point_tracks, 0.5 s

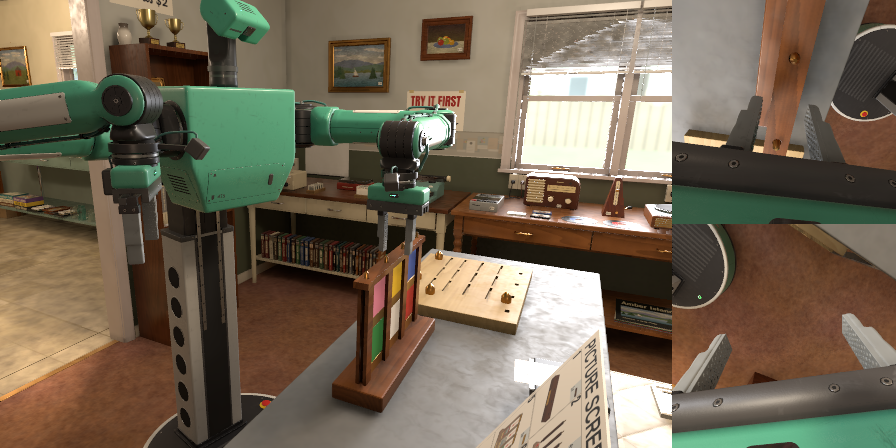R -291 29 701, -1 97 25, 20 25 -95, 110. L 118 45 918, -2 97 25, -89 -13 43, 42. Base. Camera 527, 1 -97 -25
0: (135.6, 162.8, 0.671)
1: (150.9, 230.6, 0.763)
2: (134.3, 255.5, 0.640)
10: (397.6, 185.7, 0.888)
11: (379.9, 243.2, 0.931)
12: (409.6, 247.8, 0.905)
base: (0.000, 0.000, 0.000)

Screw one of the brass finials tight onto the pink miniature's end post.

0: (135.4, 162.8, 0.671)
1: (150.8, 230.6, 0.763)
2: (134.1, 255.5, 0.640)
10: (405.4, 171.0, 0.924)
11: (387.4, 227.7, 0.961)
12: (417.5, 230.1, 0.946)
